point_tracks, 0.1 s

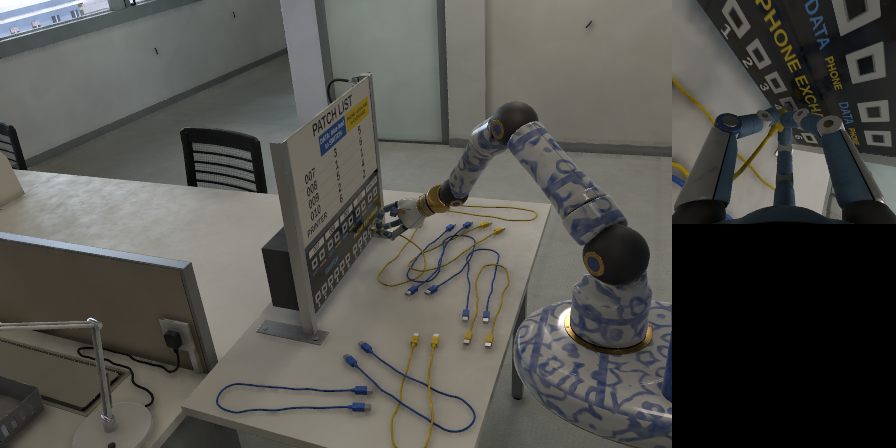R 126 9 1738, -71 36 60, 7 -82 57, 6, tips 0 -13 145, 4 1 142, -12 8 145. Base. Camera 938, -12 -87 -47
0: (413.3, 210.3, 1.665)
1: (379.6, 230.1, 1.730)
2: (379.9, 222.7, 1.745)
3: (0.000, -0.013, 0.145)
4: (0.004, 0.001, 0.142)
5: (-0.012, 0.008, 0.145)
base: (0.000, 0.000, 0.000)

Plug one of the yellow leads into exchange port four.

0: (411.3, 209.9, 1.668)
1: (377.8, 228.8, 1.734)
2: (378.0, 223.0, 1.746)
3: (-0.002, 0.003, 0.136)
4: (0.003, 0.000, 0.141)
5: (0.004, -0.012, 0.130)
